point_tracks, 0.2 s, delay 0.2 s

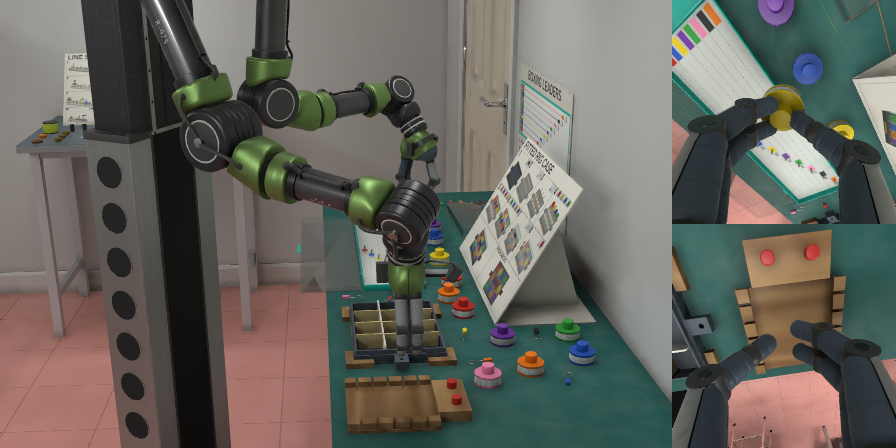R 113 186 1389, 4 97 23, 0 23 -97, 13, tips 0 -16 146, 12 14 147, -12 15 146. L 192 -70 2073, 1 94 35, 79 20 -57, 9, tips 0 13 145, 12 -13 147, -12 -13 147. Base. Camera 721, -3 -95 -32
0: (405.1, 268.2, 1.361)
1: (406.1, 338.0, 1.405)
2: (407.9, 345.5, 1.373)
3: (0.000, -0.016, 0.146)
4: (0.012, 0.014, 0.147)
5: (-0.012, 0.015, 0.146)
10: (417.9, 143.4, 2.031)
11: (422.2, 194.2, 2.065)
12: (411.6, 191.9, 2.082)
13: (0.000, 0.013, 0.145)
14: (0.012, -0.013, 0.147)
15: (-0.012, -0.013, 0.147)
base: (0.000, 0.000, 0.000)

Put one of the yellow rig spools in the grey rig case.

0: (405.1, 268.2, 1.362)
1: (406.2, 338.0, 1.405)
2: (407.9, 345.5, 1.373)
3: (0.000, -0.015, 0.146)
5: (-0.012, 0.014, 0.146)
10: (428.3, 155.8, 1.888)
11: (429.0, 210.1, 1.923)
12: (424.8, 207.2, 1.941)
13: (0.000, -0.001, 0.139)
14: (0.012, -0.002, 0.142)
15: (-0.012, -0.001, 0.142)
